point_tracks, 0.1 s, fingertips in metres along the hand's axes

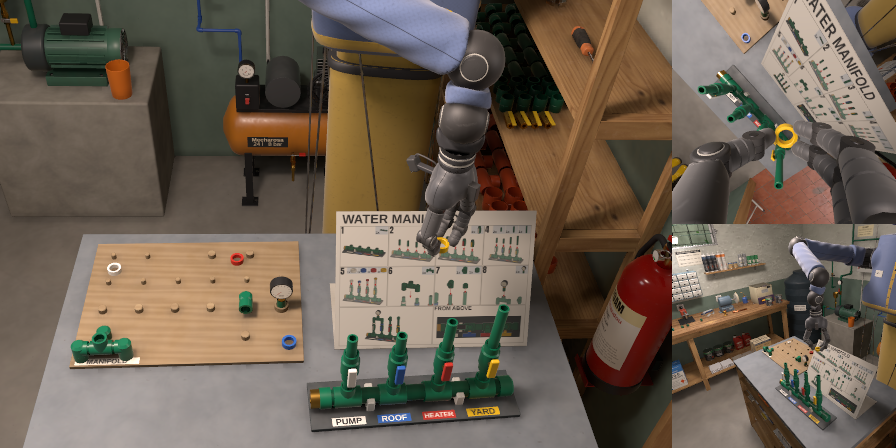R 190 28 1338, -4 73 68, 61 -52 59, 21, tips 0 -22 176, 15 21 177, -15 22 178. Base. Camera 2092, 5 -73 -68
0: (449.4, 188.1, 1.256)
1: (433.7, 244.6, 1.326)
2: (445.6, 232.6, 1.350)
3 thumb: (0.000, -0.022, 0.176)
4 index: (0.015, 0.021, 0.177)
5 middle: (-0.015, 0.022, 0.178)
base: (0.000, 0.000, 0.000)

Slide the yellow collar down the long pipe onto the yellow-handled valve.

0: (477.2, 200.3, 1.234)
1: (462.1, 255.3, 1.307)
2: (469.6, 247.6, 1.322)
3 thumb: (0.000, -0.017, 0.174)
4 index: (0.015, 0.019, 0.176)
5 middle: (-0.015, 0.016, 0.177)
